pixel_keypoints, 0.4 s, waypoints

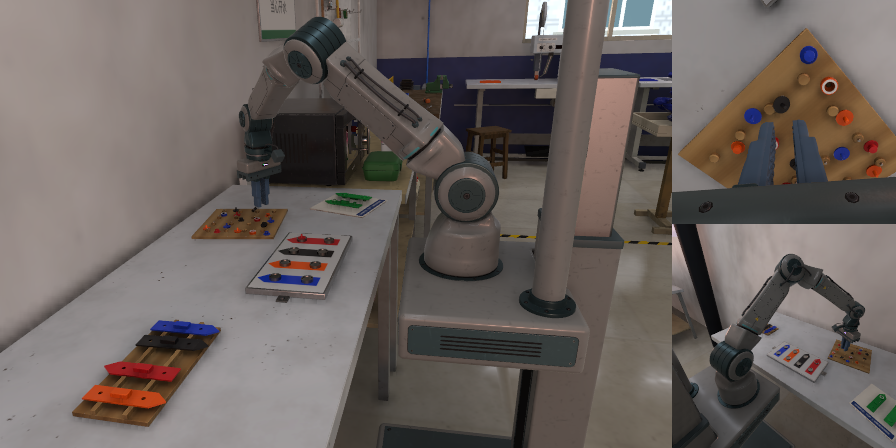R -200 -61 1339, -1 92 40, -68 29 -67, 14. Base. Camera 499, -3 -93 -36

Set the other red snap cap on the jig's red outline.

R396399566405457564394460569 B500500500
